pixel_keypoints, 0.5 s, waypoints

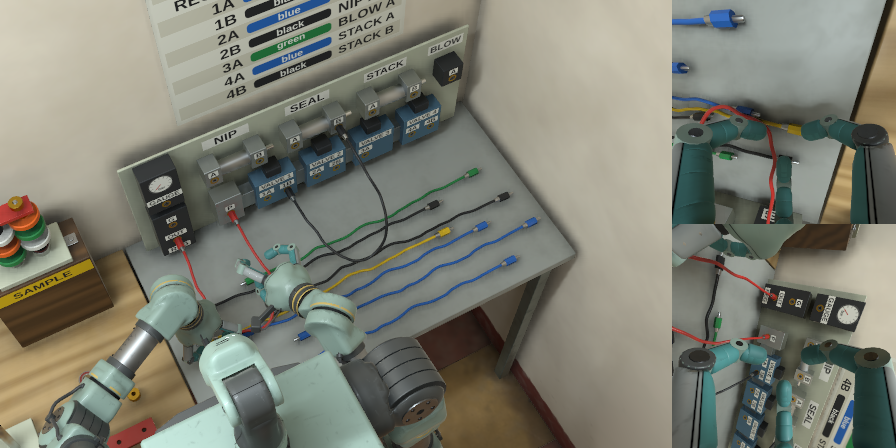R -153 77 1757, -61 -36 71, -2 -88 -47, 42, tips 0 -29 132, 25 14 132, -25 14 132. L -247 226 1856, 17 38 91, -50 83 -25, 42, tips 0 29 132, 25 -14 132, -25 -15 132. Base. Camera 1761, -1 -51 -86

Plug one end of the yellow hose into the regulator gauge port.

R455597500420581501418536499t500500499i500500500m500500500 L362631505361685500378652504t500501500i500500500m500500500 B500500500
